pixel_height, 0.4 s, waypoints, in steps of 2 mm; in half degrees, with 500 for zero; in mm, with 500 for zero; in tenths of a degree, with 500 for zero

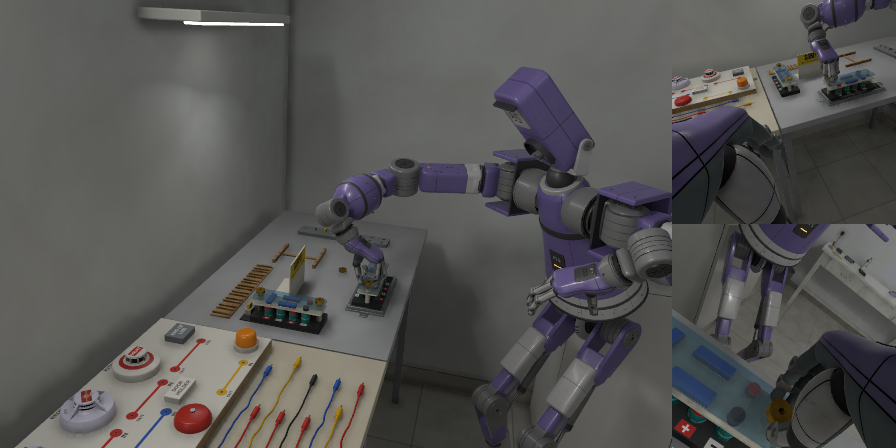R 123 673 1384, 2 100 0, 98 -2 -21, 19, tips 14 30 124, 24 64 126, 6 63 126, -10 40 66. L 486 520 998, 10 91 41, 97 0 -25, 96, tips 15 12 123, 21 -106 124, 4 -106 125, -13 -107 122. Base. Camera 1582, 2 35 94, 100 -5 0

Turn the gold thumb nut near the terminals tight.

R367280454501603500484t502511497i499492497m500493497r500500495 L562304531500500500500 B500500500
